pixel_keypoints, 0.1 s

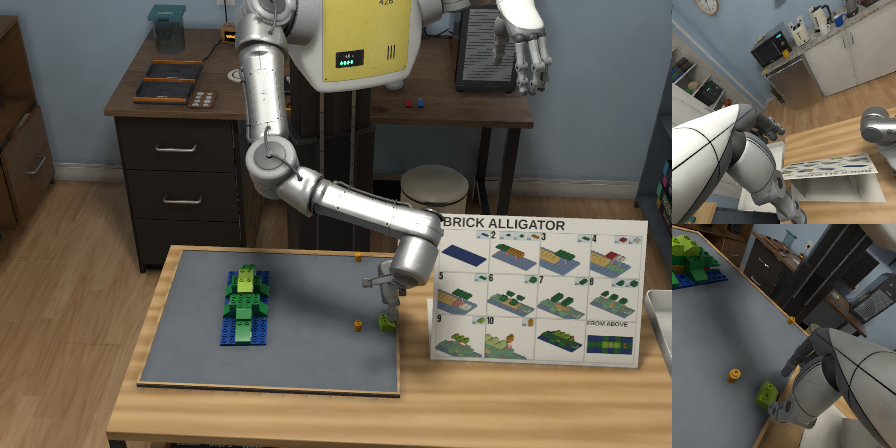R 110 175 1747, -1 81 59, -15 -58 80, 25, tips 14 22 134, 16 79 135, 7 47 80, -11 43 71. L 324 -279 1540, -1 81 59, -36 -55 76, 104, tips 9 10 133, 25 -112 135, 6 -113 135, -11 -113 131. Base. Camera 1222, 1 -81 -58

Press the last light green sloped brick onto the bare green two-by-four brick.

R552558501553636499549613502t500500500i500500500m500500499r500500499 L680183500 B500500500
